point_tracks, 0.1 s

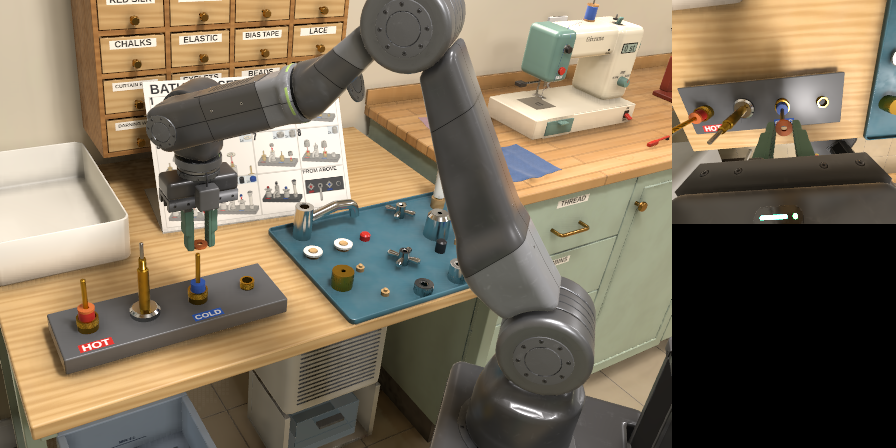R -218 25 1112, -9 86 51, 86 -19 48, 23. Camera 760, 9 -86 -51
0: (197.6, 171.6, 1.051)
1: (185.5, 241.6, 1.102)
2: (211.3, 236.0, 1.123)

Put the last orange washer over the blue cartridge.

0: (195.5, 172.2, 1.051)
1: (190.3, 240.7, 1.107)
2: (202.2, 238.1, 1.116)
